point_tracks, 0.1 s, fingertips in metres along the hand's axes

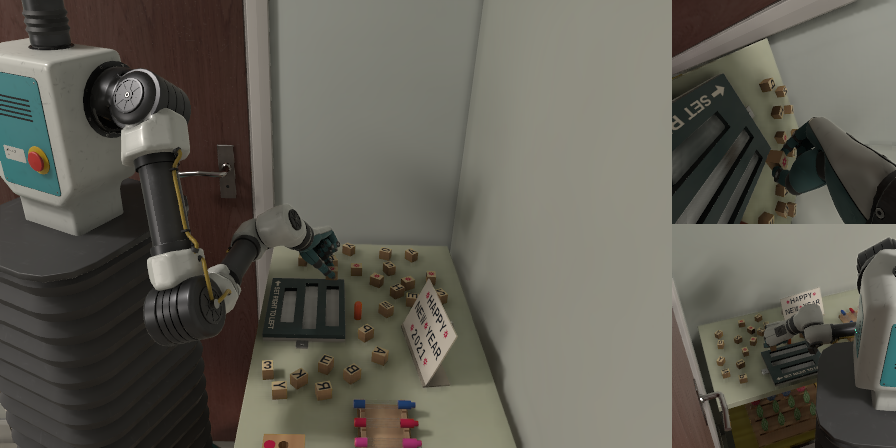R -12 104 1301, 56 74 38, 1 -47 88, 7, tips 15 33 124, 15 63 125, 6 45 63, -10 43 56, -22 42 50. Base. Camera 1583, 2 -89 -46
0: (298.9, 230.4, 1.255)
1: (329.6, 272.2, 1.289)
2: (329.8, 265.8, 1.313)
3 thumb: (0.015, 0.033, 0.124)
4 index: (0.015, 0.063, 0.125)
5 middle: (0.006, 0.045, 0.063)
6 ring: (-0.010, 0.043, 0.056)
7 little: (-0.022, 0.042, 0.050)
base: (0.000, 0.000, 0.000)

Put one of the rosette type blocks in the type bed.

0: (297.2, 232.6, 1.257)
1: (327.8, 273.5, 1.294)
2: (328.0, 268.7, 1.312)
3 thumb: (0.016, 0.044, 0.120)
4 index: (0.017, 0.052, 0.121)
6 ring: (-0.010, 0.042, 0.056)
7 little: (-0.021, 0.041, 0.051)
